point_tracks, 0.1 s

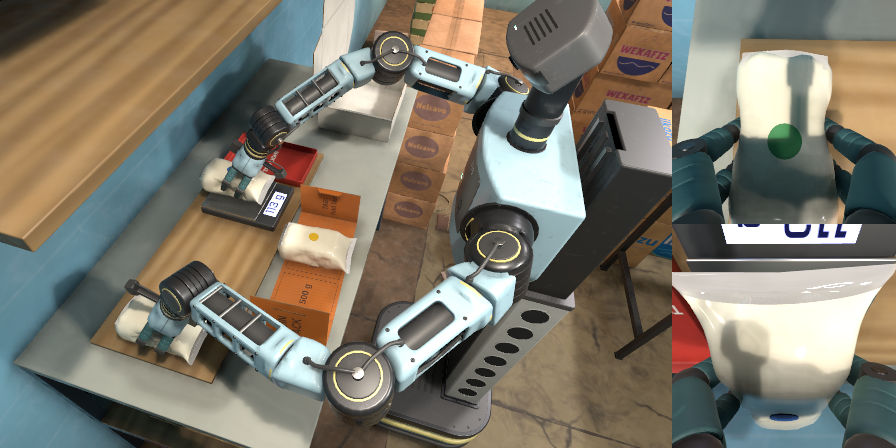R -252 -110 1041, -49 45 74, -28 73 -63, 54, tips 18 -35 131, 19 35 131, -19 36 131, -19 -36 131. L -343 201 808, -50 45 74, 28 -72 63, 54, tips 19 34 131, 19 -36 131, -19 -37 131, -19 37 131. Base. Camera 1636, 6 -65 -76
0: (252.5, 152.7, 0.952)
1: (242.5, 170.6, 1.064)
2: (230.0, 189.6, 1.018)
3: (0.018, -0.035, 0.131)
4: (0.019, 0.035, 0.131)
5: (-0.019, 0.036, 0.131)
6: (-0.019, -0.036, 0.131)
10: (175.0, 306.1, 0.720)
11: (172.1, 308.5, 0.831)
12: (151.8, 341.1, 0.785)
13: (0.019, 0.034, 0.131)
14: (0.019, -0.036, 0.131)
15: (-0.019, -0.037, 0.131)
16: (-0.019, 0.037, 0.131)
base: (0.000, 0.000, 0.000)

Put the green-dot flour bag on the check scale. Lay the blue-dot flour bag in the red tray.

0: (265.5, 134.9, 0.979)
1: (253.2, 155.9, 1.086)
2: (243.8, 170.0, 1.049)
3: (0.019, -0.026, 0.130)
4: (0.019, 0.019, 0.128)
5: (-0.019, 0.022, 0.129)
6: (-0.019, -0.023, 0.129)
10: (175.8, 281.8, 0.701)
11: (170.5, 290.7, 0.808)
12: (153.9, 316.3, 0.770)
13: (0.019, 0.023, 0.129)
14: (0.019, -0.021, 0.129)
15: (-0.019, -0.023, 0.129)
16: (-0.019, 0.024, 0.129)
